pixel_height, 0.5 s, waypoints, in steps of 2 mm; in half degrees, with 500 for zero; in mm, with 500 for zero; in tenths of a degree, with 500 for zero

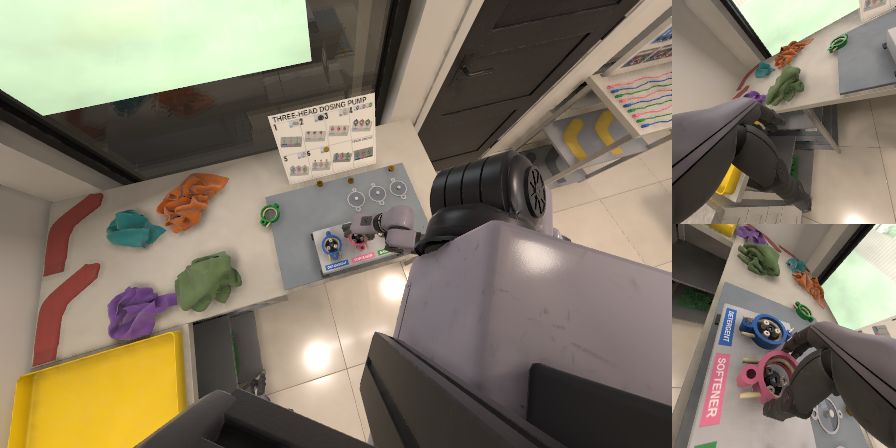R 85 817 222, 0 100 -3, -97 0 23, 70, tips 15 5 125, 24 90 126, 5 90 125, -12 43 56, -28 40 51. L -164 710 -249, 0 100 0, 78 0 -63, 96, tips 15 12 123, 26 -105 124, 5 -106 125, -16 -106 122, -40 -102 103. Base. Camera 1732, 0 95 31, 100 0 0

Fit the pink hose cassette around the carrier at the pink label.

R357235456500499500485t502532496i499483500m500484498r500500500l500500500 L273396511 B500500500
